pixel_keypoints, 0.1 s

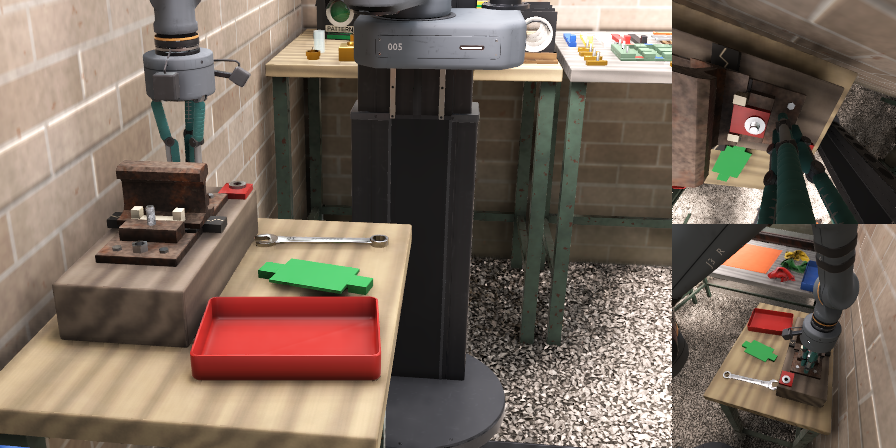R -225 -64 1259, 1 93 38, -79 -22 57, 18. Base. Camera 521, -1 -93 -37

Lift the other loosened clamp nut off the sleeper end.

R348329502361446504347440501
